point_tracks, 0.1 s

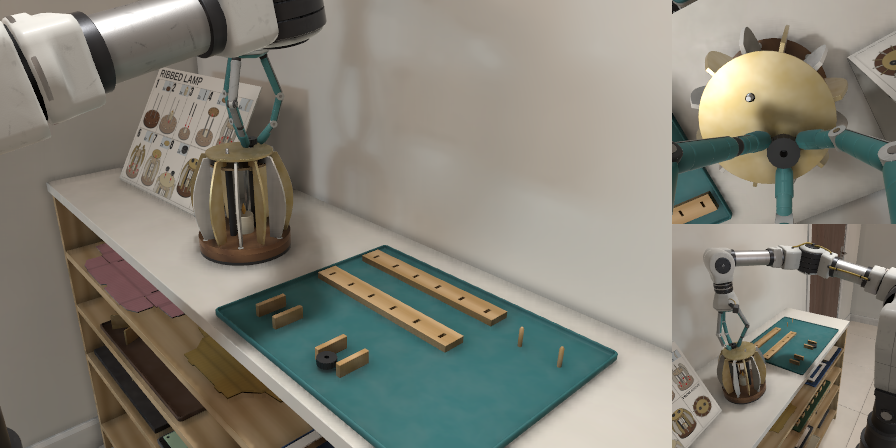R -156 -155 1068, 1 92 39, 26 -38 89, 25, tips 0 -19 200, 16 9 200, -16 9 200. Base. Camera 478, -1 -92 -39
0: (244.2, 69.1, 1.021)
1: (243.9, 140.2, 1.048)
2: (253.5, 134.0, 1.088)
3: (0.000, -0.019, 0.200)
4: (0.016, 0.009, 0.200)
5: (-0.016, 0.009, 0.200)
base: (0.000, 0.000, 0.000)

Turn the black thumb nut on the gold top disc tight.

0: (244.0, 69.3, 1.021)
1: (243.9, 139.0, 1.057)
2: (253.0, 135.4, 1.079)
3: (0.000, -0.013, 0.198)
4: (0.009, 0.005, 0.197)
5: (-0.008, 0.005, 0.197)
